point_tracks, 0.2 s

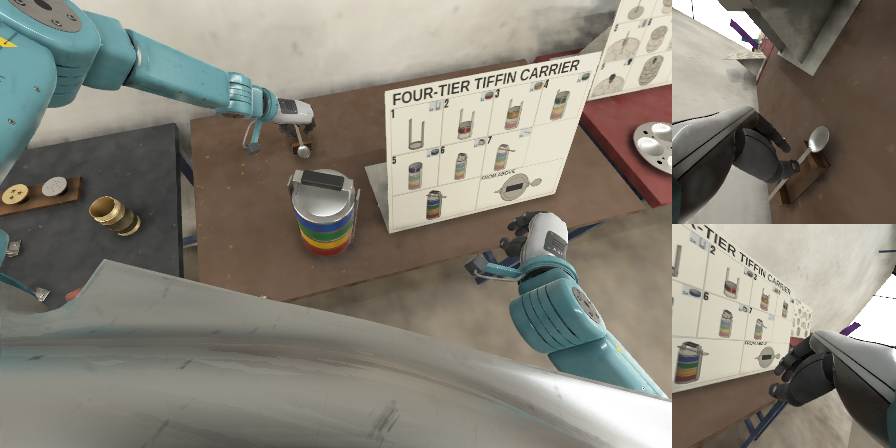R 313 20 531, 6 3 100, 63 -78 -1, 13, tips 15 33 124, 21 61 125, 5 60 125. L -90 -229 741, -4 10 99, -95 30 -6, 7, tips 15 -31 124, 15 -63 125, 6 -44 74. Base. Camera 618, 0 -44 -90
0: (556.3, 234.6, 0.412)
1: (504.8, 241.4, 0.532)
2: (516.6, 227.0, 0.531)
3: (0.015, 0.033, 0.124)
4: (0.021, 0.061, 0.125)
5: (0.005, 0.060, 0.125)
10: (293.9, 107.3, 0.622)
11: (293.5, 132.4, 0.740)
12: (304.0, 129.3, 0.742)
13: (0.015, -0.031, 0.124)
14: (0.015, -0.063, 0.125)
15: (0.006, -0.044, 0.074)
base: (0.000, 0.000, 0.000)

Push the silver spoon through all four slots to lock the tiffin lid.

0: (556.3, 234.6, 0.412)
1: (504.8, 241.3, 0.531)
2: (516.5, 227.0, 0.531)
10: (293.9, 111.0, 0.630)
11: (293.6, 135.1, 0.748)
12: (303.9, 132.0, 0.750)
13: (0.015, -0.032, 0.124)
